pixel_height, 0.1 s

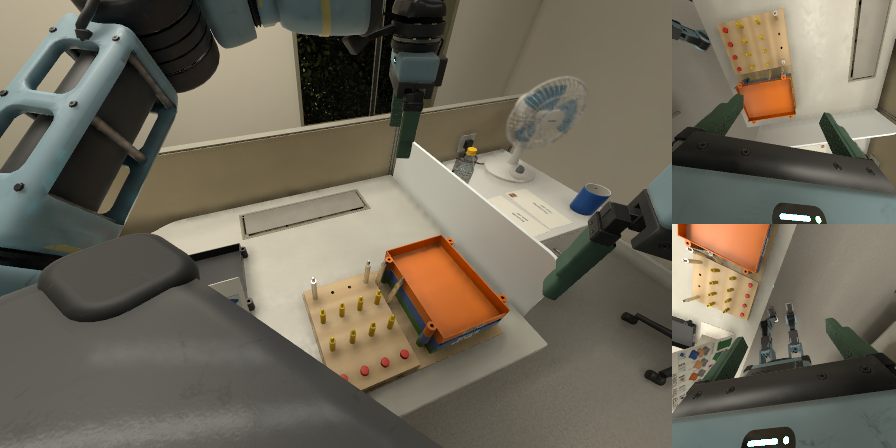R 250 201 98, 0 100 0, 84 0 -54, 110. L 107 194 422, 0 100 0, 6 0 100, 107. Base. Head 32 44. Camera 655, 0 69 72, 100 0 0

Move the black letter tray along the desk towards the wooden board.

R642316455 L382142444500514500494 B500500500
